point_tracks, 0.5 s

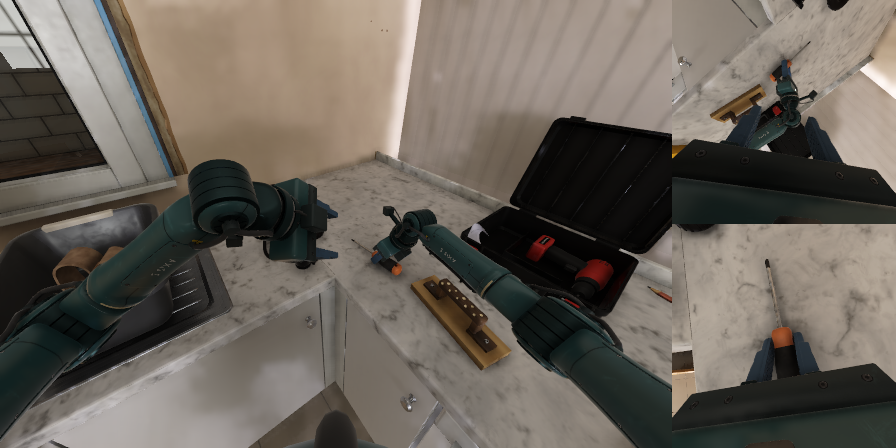R 132 100 740, -30 49 82, 79 -36 50, 28. L -11 18 427, 51 22 83, -1 -97 25, 62. Base. Head 0 35. Camera 527, 0 -81 -58
0: (398.8, 238.7, 0.642)
1: (372.8, 259.4, 0.728)
2: (383.8, 252.7, 0.752)
10: (281.8, 216.9, 0.327)
11: (329.0, 210.8, 0.438)
12: (329.0, 256.6, 0.417)
base: (0.000, 0.000, 0.000)
head: (0.000, 0.619)

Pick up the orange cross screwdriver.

0: (402.1, 220.8, 0.569)
1: (374.1, 240.5, 0.665)
2: (380.5, 240.2, 0.673)
10: (281.1, 217.0, 0.328)
11: (328.4, 210.9, 0.438)
12: (328.4, 256.6, 0.417)
head: (0.003, 0.618)
